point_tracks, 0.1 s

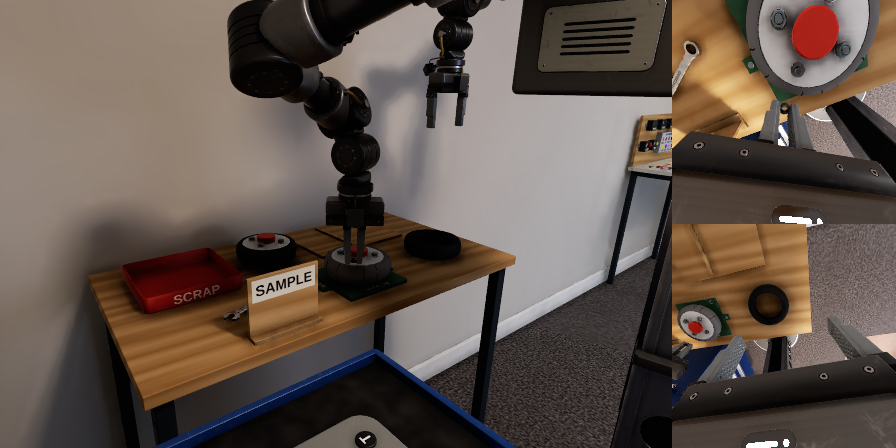R 285 -264 1117, -1 95 30, 76 -19 62, 110. L 35 67 867, -1 95 30, 100 1 -1, 12. Base. Camera 1255, 1 -95 -30
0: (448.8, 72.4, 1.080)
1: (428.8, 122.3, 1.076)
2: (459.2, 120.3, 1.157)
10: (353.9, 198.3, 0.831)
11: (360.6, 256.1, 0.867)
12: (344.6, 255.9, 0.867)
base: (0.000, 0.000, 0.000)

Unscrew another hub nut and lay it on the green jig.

0: (448.8, 72.4, 1.080)
1: (428.8, 122.4, 1.076)
2: (459.2, 120.4, 1.157)
10: (353.0, 212.0, 0.827)
11: (358.5, 269.7, 0.862)
12: (344.9, 268.9, 0.866)
